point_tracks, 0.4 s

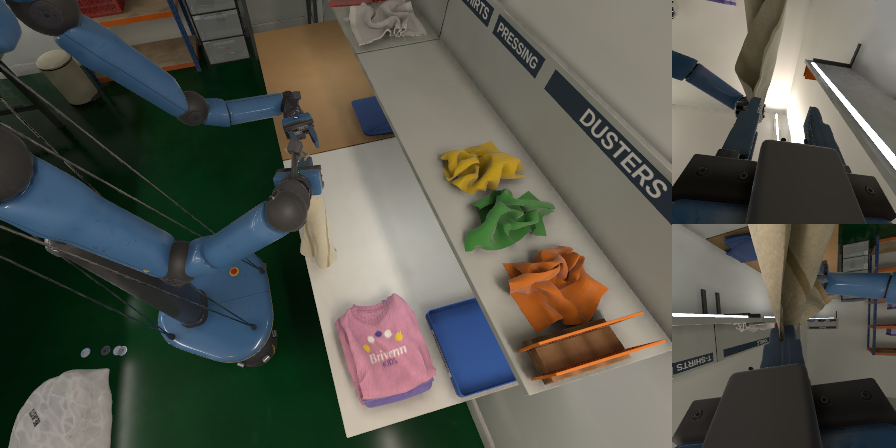R -69 -142 764, 9 -53 84, -99 7 15, 3. L -90 -246 1008, 35 79 -51, 94 -32 14, 50. Base. Camera 1002, -3 -51 -86
0: (296.2, 185.4, 0.663)
1: (310.6, 162.7, 0.762)
2: (301.1, 163.7, 0.766)
10: (295.3, 120.4, 1.069)
11: (316.8, 141.1, 1.013)
12: (295.4, 147.5, 1.003)
base: (0.000, 0.000, 0.000)

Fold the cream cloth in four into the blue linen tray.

0: (296.3, 186.2, 0.665)
1: (310.8, 162.8, 0.764)
2: (300.4, 163.6, 0.767)
10: (295.2, 120.9, 1.070)
11: (316.7, 141.5, 1.013)
12: (295.3, 147.7, 1.003)
